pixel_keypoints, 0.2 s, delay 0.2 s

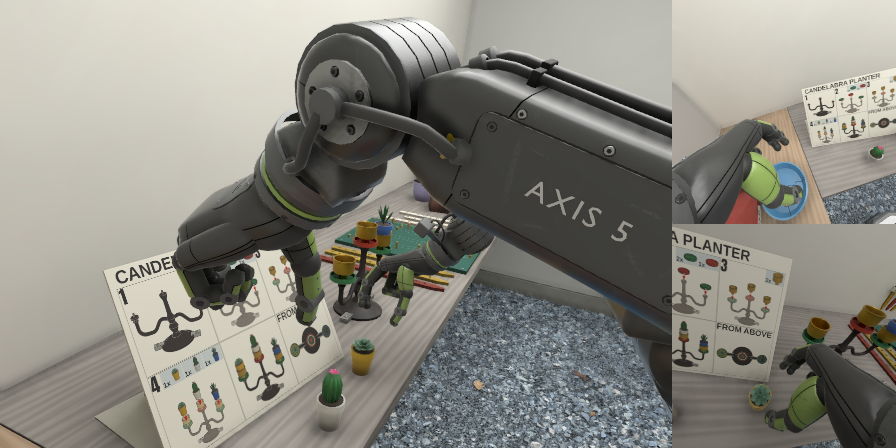R 82 159 957, -38 92 3, -63 -28 72, 63, tips 15 8 125, 24 86 126, 6 86 125, -10 41 66, -22 39 60. L -61 60 417, 5 79 61, 93 19 -32, 62, tips 15 -8 124, 24 -86 126, 6 -85 126, -10 -40 66, -22 -39 60. Base. Camera 545, 9 -95 -29

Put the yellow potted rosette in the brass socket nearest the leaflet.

R558569503548671505521645501t500500500i500500500m500501500r500500500l500500500 L400422500t500500500i500500500m500500500r500500500l501500499 B500500500
